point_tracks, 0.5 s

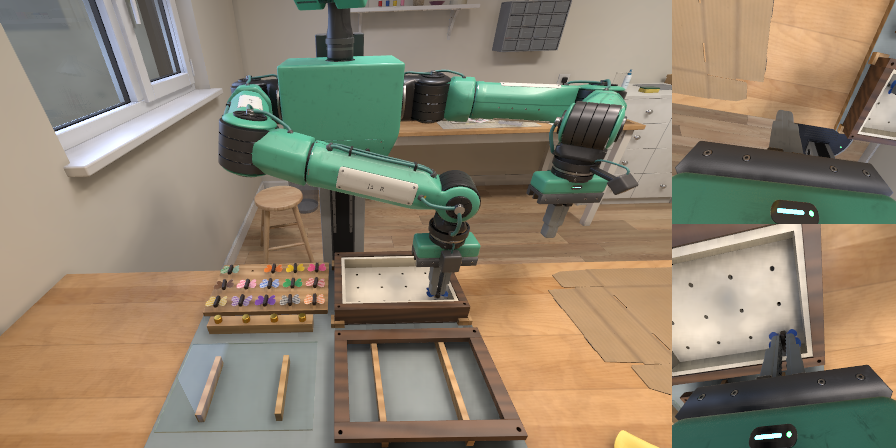R 206 129 649, 3 84 53, 100 -3 -1, 7. L 428 13 640, 3 85 53, -100 3 0, 0. Base. Camera 528, -3 -85 -53
0: (445.6, 237.9, 0.585)
1: (429.7, 286.4, 0.649)
2: (442.9, 286.1, 0.649)
10: (569.8, 173.9, 0.577)
11: (543.1, 229.6, 0.640)
12: (553.1, 229.3, 0.640)
base: (0.000, 0.000, 0.000)

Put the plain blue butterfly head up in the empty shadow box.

0: (444.2, 245.4, 0.594)
1: (429.3, 292.5, 0.658)
2: (441.1, 292.2, 0.658)
10: (569.7, 173.8, 0.577)
11: (543.0, 229.5, 0.640)
12: (553.1, 229.2, 0.640)
